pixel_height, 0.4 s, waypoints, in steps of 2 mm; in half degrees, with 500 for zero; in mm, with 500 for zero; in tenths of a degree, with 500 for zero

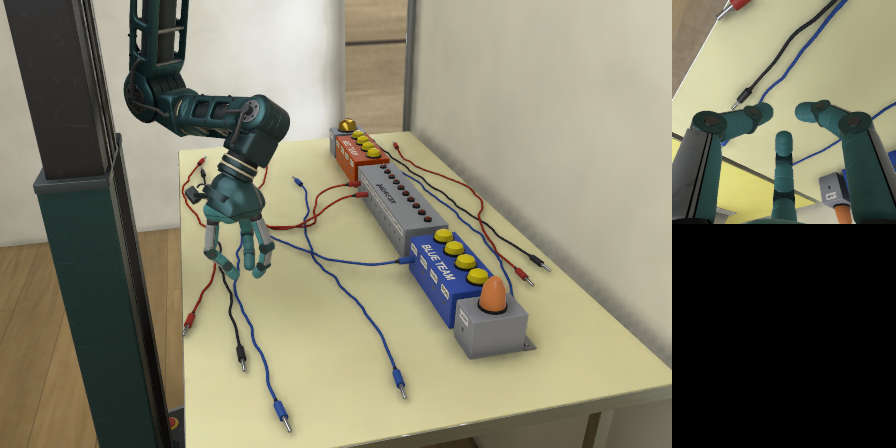R -152 518 875, 11 99 -11, 88 -4 48, 26, tips 0 -21 153, 19 11 153, -19 11 153. Base. Camera 1417, 0 45 89, 100 1 0

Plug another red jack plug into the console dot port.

R190287425514555508501t500499500i500500500m500500500 B500500500
